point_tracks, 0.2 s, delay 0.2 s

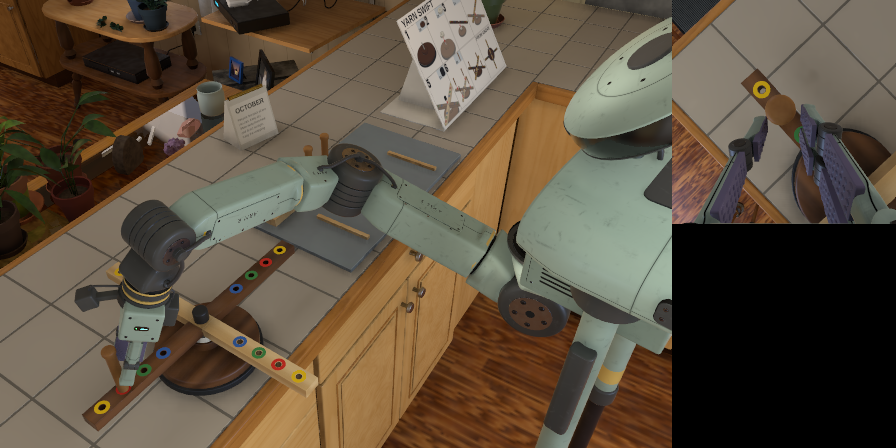R -303 203 916, -34 77 55, -21 -63 75, 33. Base. Camera 869, -3 -76 -64
0: (141.2, 304.6, 0.850)
1: (126.8, 376.7, 0.896)
2: (128.3, 347.6, 0.936)
base: (0.000, 0.000, 0.000)

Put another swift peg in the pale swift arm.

0: (185.4, 263.8, 0.890)
1: (167.0, 331.3, 0.941)
2: (172.5, 304.7, 0.982)
